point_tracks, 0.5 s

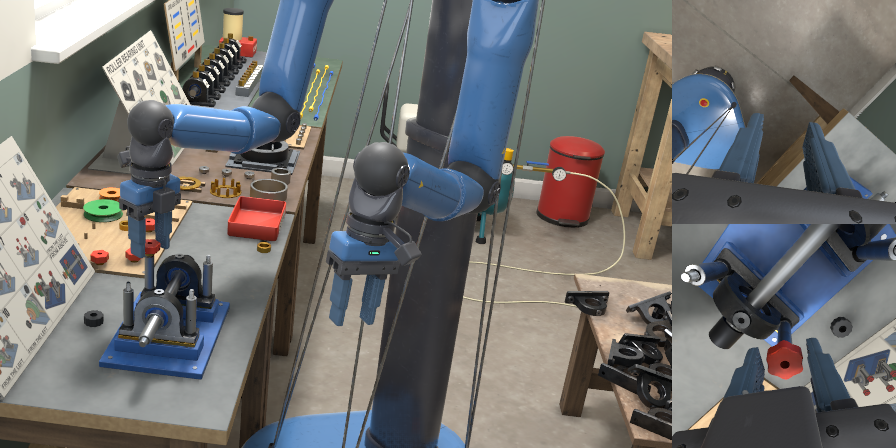R -325 36 1552, -9 91 41, -64 26 -72, 44. L 24 133 1303, -17 94 30, -89 -1 -46, 40. Base. Camera 832, 9 -91 -41
0: (149.6, 180.1, 1.503)
1: (163.5, 238.6, 1.575)
2: (134.7, 248.9, 1.529)
10: (366.7, 237.1, 1.267)
11: (333.4, 314.0, 1.289)
12: (369.4, 312.6, 1.317)
base: (0.000, 0.000, 0.000)

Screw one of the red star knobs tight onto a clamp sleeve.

0: (149.5, 180.1, 1.502)
1: (144.6, 235.9, 1.578)
2: (153.9, 251.6, 1.526)
10: (366.6, 237.1, 1.267)
11: (333.3, 314.0, 1.289)
12: (369.4, 312.5, 1.317)
